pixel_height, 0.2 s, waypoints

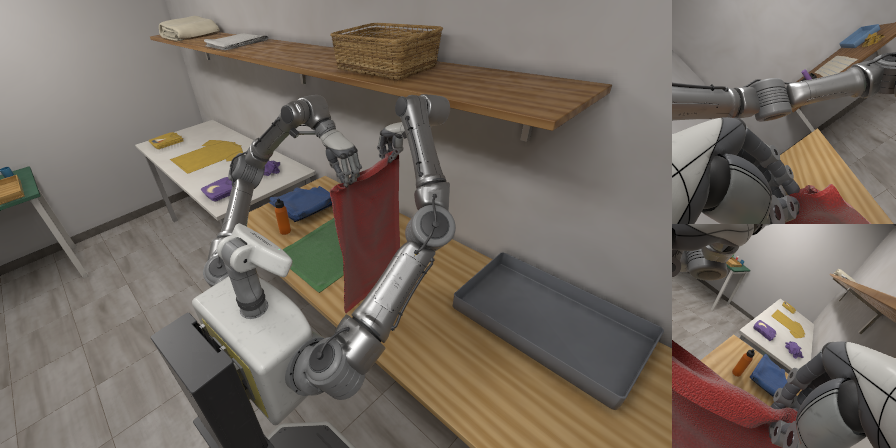R 122 541 1089, -12 98 13, -64 -18 75, 1, tips 18 47 131, 26 64 135, 6 65 135, -12 59 131. L -23 539 966, 11 98 -14, -64 18 75, 0, tips 18 -47 132, 25 -63 135, 6 -62 135, -11 -58 132. Base. Camera 1131, -5 58 81, 100 9 0

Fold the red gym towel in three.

R388158591500500500499t502522489i496483493m500490496r500501500 L344179592t502476488i497519492m500509496r500501500 B500500500
